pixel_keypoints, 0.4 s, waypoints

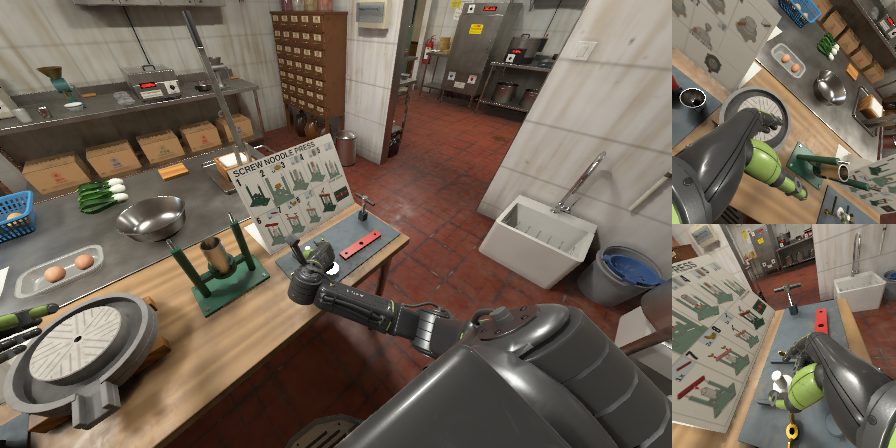R -82 80 720, -48 -1 88, 81 -39 44, 32, tips 15 14 124, 15 79 125, 7 43 74, -10 40 66, -22 40 59. L -455 137 348, 42 -19 89, 85 -27 -46, 96, tips 15 12 123, 21 -106 124, 4 -106 125, -13 -107 122, -28 -104 102. Base. Camera 607, 0 -73 -68

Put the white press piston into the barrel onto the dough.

R488545517465543514479532514t500500500i500500500m500500500r500500500l501500499 L089725500 B500500500
